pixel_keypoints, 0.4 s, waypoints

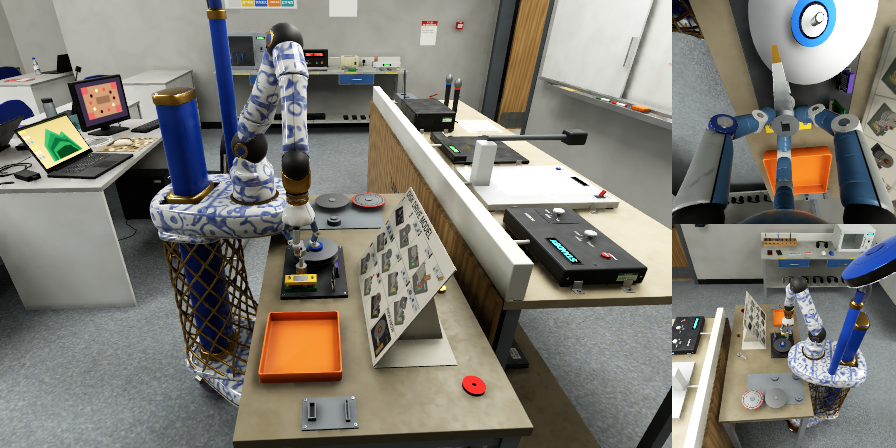R -103 71 1135, 0 89 46, 82 26 -50, 26, tips 0 -19 146, 19 11 146, -19 11 146. Base. Camera 1512, 0 -88 -47

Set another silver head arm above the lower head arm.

R461482503459535499468540506t500510496i487492494m512493495 B500500500
